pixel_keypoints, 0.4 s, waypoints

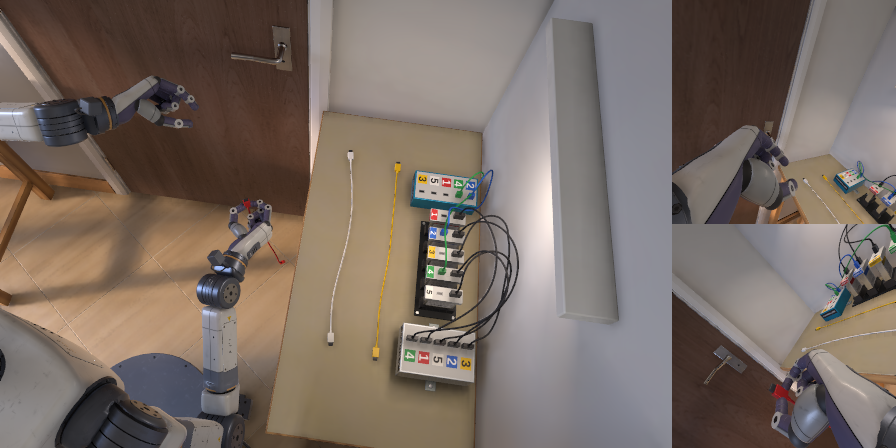R -205 -51 1192, -27 -84 47, 96 -24 14, 4, tips 17 32 107, 18 57 109, 7 45 62, -10 43 56, -22 42 51. L -284 -213 988, 79 31 53, -24 95 -20, 10, tips 15 -29 124, 15 -64 125, 7 -44 74, -10 -40 66, -21 -39 60. Base. Camera 2000, 4 -40 -91

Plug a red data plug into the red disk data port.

R417506418403438422411435421t500512491i505482486m500500500r500500500l500500500 L271234398338298404344271406t499500500i500500500m500500500r500500500l500500500 B500500500
